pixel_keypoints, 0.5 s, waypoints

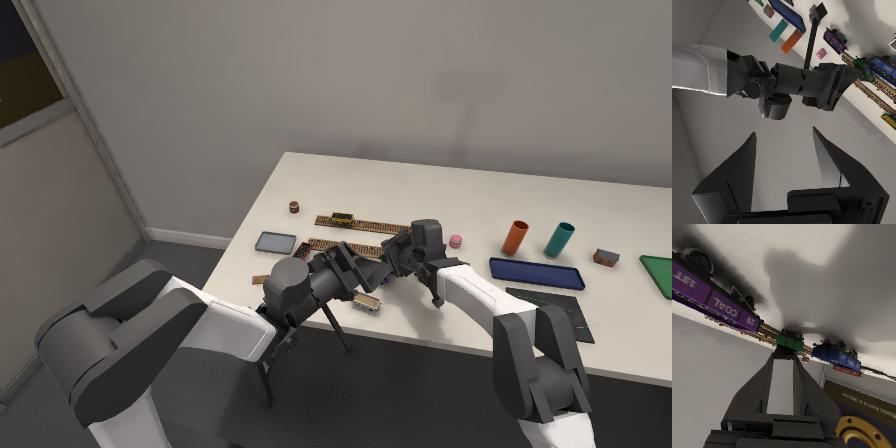R 159 100 900, -34 -13 93, -84 50 -23, 26. L 79 96 657, 72 -47 50, -43 26 86, 75. Camera 714, 0 -75 -66

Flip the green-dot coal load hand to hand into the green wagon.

R583574500567546502548564498 L495626500528576496552566504
